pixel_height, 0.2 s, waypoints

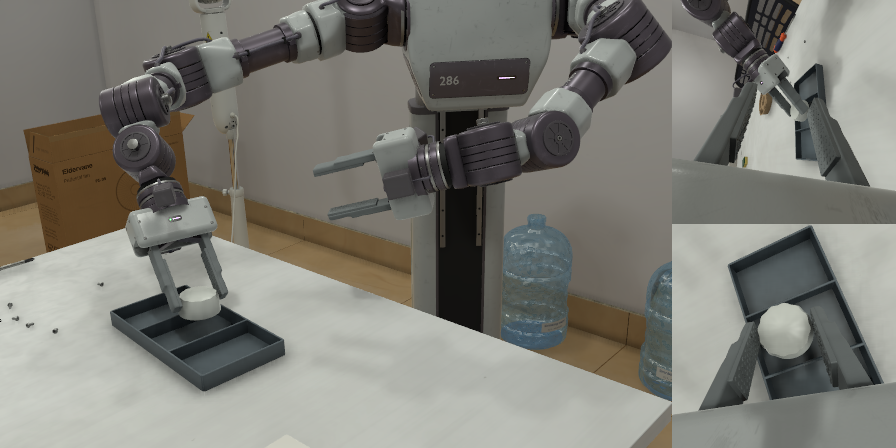R -199 435 913, 36 74 -57, -85 0 -53, 53. L -29 317 992, -94 25 21, 26 96 2, 54. Camera 488, -2 34 94, 100 4 0

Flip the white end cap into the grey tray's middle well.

R200302051500500500490 L324192171500500500500
